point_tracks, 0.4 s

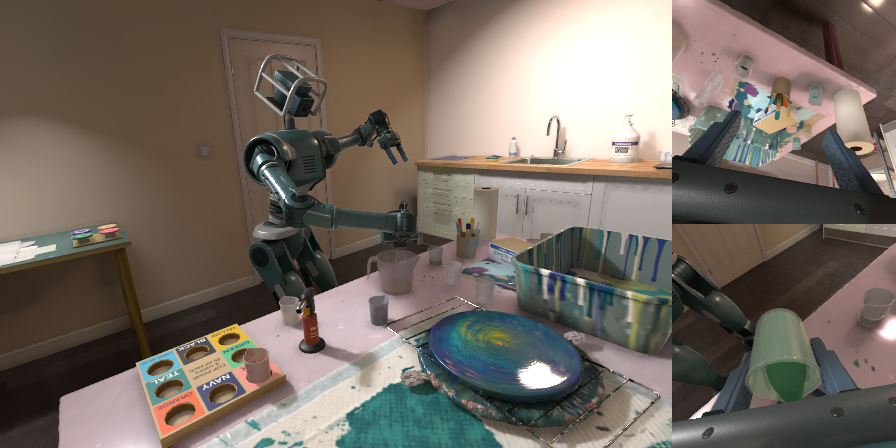R 194 54 1169, 0 25 97, 100 -7 2, 55. L 275 -274 1493, 46 89 -7, 61 -25 76, 87. Base. Camera 539, -7 -96 -26
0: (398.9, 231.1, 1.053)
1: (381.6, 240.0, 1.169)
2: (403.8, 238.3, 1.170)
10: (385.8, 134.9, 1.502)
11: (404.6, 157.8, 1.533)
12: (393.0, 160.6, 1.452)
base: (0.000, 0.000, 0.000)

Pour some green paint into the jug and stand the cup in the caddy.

0: (398.5, 223.4, 1.062)
1: (382.8, 238.3, 1.171)
2: (403.0, 236.8, 1.172)
